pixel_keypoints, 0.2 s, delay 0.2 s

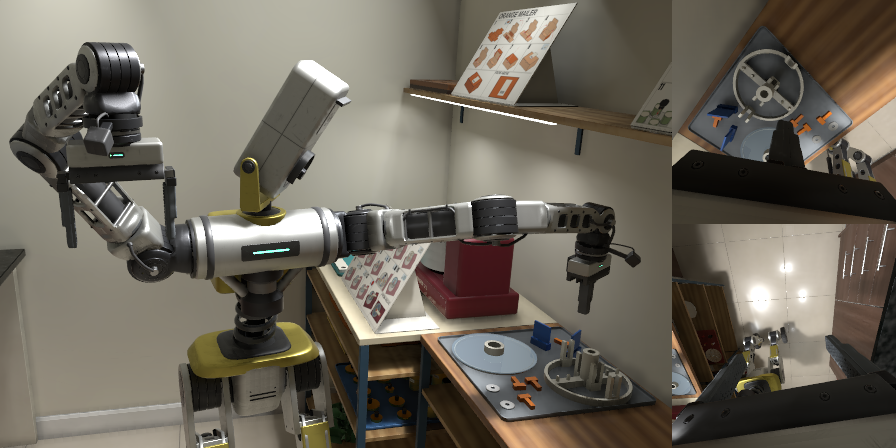R -280 12 788, -2 96 27, -93 8 -36, 110. L 556 188 1350, -1 96 27, -74 18 -65, 0. Base. Camera 749, 2 -96 -27

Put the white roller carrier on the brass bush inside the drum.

R280376500 L756558510741638498756627520 B500500500
